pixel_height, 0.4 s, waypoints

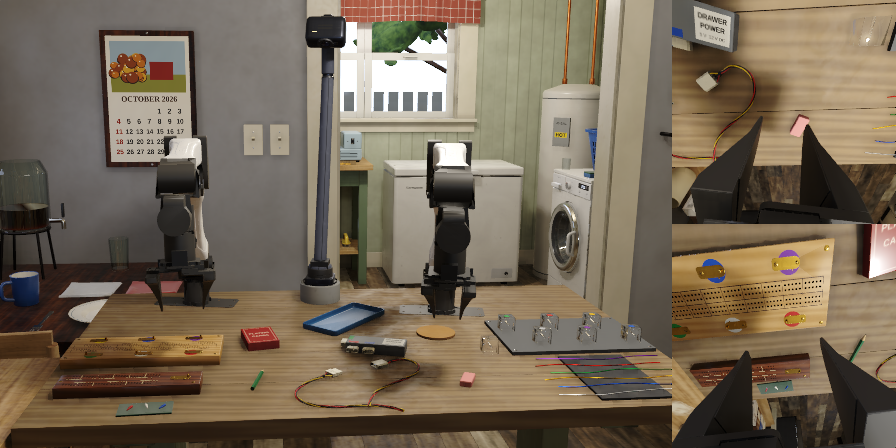R -295 423 1366, 3 99 -12, 98 -1 19, 75. L 211 425 1325, -2 100 -2, 99 1 -16, 45. Camera 537, 0 19 98, 100 0 0

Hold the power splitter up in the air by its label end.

R247314105482457491500 L448321106492508503500
